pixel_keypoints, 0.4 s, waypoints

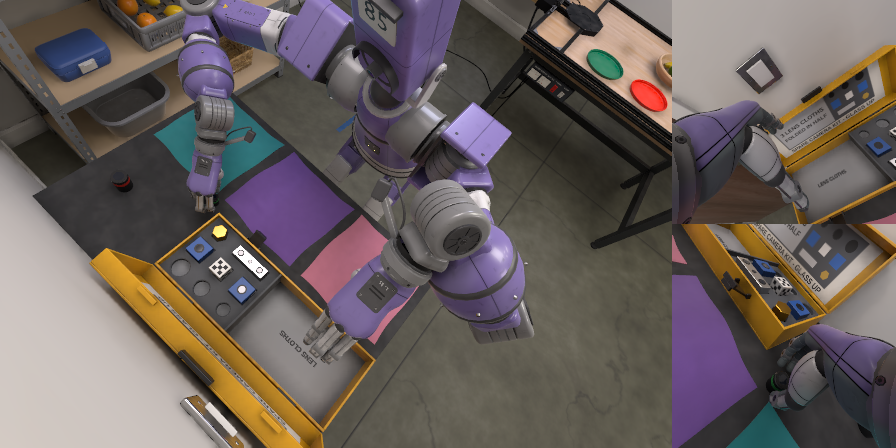R -314 -66 889, -21 40 89, -21 87 -44, 39, tips 15 20 124, 24 73 125, 6 74 125, -10 40 67. L 5 129 517, -21 41 89, 64 -63 44, 96, tips 15 12 123, 21 -106 124, 4 -106 125, -13 -107 122. Base. Camera 1663, 21 -40 -89

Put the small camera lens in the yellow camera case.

R371423502381447500373473504t500505500i500496500m500496500r500499500 L525602501526588500476674501 B500500500
